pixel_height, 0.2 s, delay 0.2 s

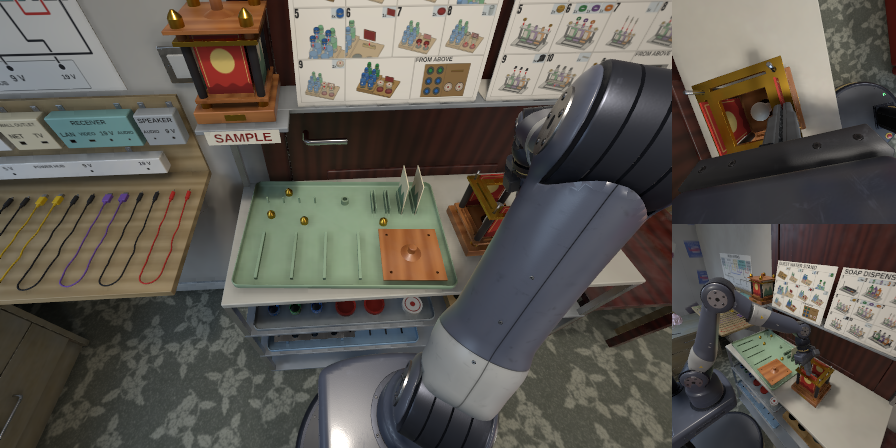R 439 507 461, 34 94 3, 8 0 -100, 2. Base. Camera 691, 0 78 62, 100 0 0

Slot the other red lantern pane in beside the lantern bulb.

R519206176500500500498 B500500500
